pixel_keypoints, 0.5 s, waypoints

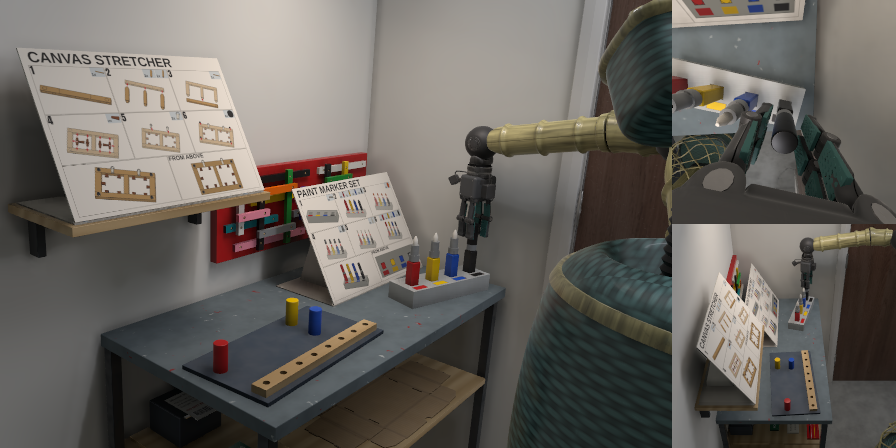R 365 15 1638, -5 97 25, 84 -10 53, 40. Base. Camera 1368, 5 -97 -25

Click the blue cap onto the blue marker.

R641418492 B500500500
